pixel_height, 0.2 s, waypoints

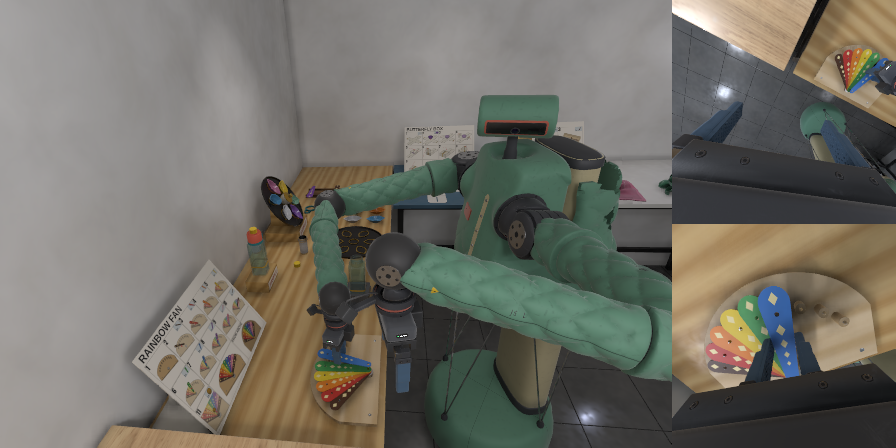R -51 874 822, 0 100 0, 36 0 93, 30. L 66 552 507, 0 100 0, -9 0 100, 110. Base. Camera 934, -3 47 88, 100 7 0

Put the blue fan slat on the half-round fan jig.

R339354057500500500497 L393356382500500500500 B500500500
